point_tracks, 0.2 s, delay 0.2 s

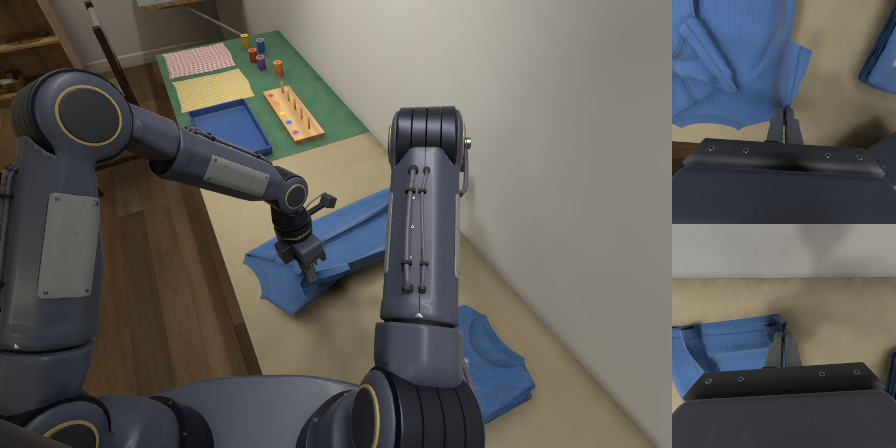R 243 -4 964, 23 66 72, 47 57 -67, 3. L -55 107 791, 16 75 64, 58 45 -68, 3. Base. Camera 1559, -2 -66 -75
0: (427.4, 187.6, 0.878)
1: (426.9, 219.0, 0.972)
2: (432.7, 224.1, 0.956)
10: (295.3, 232.3, 0.714)
11: (311.6, 277.2, 0.783)
12: (305.7, 271.1, 0.799)
base: (0.000, 0.000, 0.000)

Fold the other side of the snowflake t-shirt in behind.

0: (422.6, 182.3, 0.888)
1: (424.1, 215.4, 0.978)
2: (429.1, 219.5, 0.964)
10: (282.3, 211.9, 0.746)
11: (299.8, 258.6, 0.809)
12: (296.4, 253.7, 0.825)
